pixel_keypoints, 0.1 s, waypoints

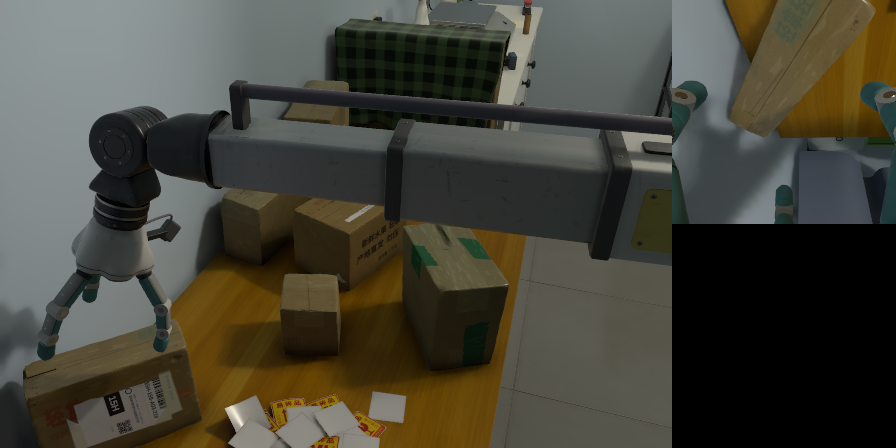R -292 127 776, -28 89 36, 47 46 -75, 134, tips 0 -75 147, 65 38 146, -65 37 147. Camera 724, -1 -85 -52

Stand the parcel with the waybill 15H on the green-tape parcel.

R286562524261630524283744523t500500500i500500500m500500500
